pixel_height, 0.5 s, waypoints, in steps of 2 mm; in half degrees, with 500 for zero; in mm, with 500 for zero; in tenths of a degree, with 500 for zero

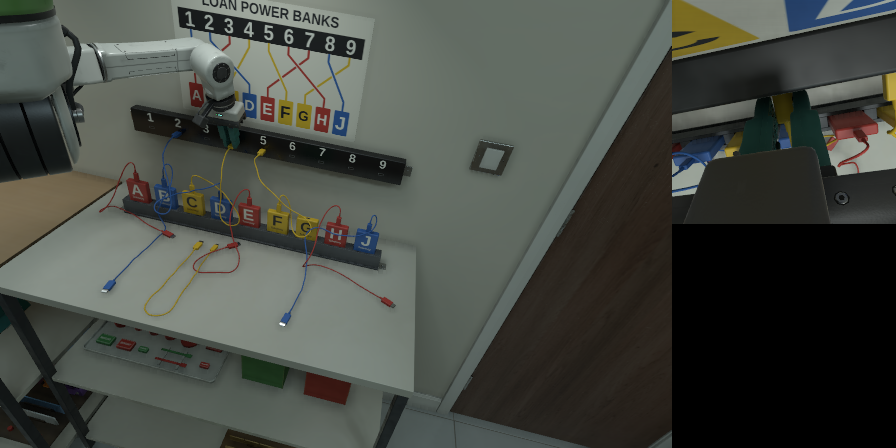R -237 437 958, 8 95 31, 98 -1 -21, 15. Base. Camera 1549, 7 58 81, 99 -13 0

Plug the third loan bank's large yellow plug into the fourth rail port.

R231140556503500500485 B500500500
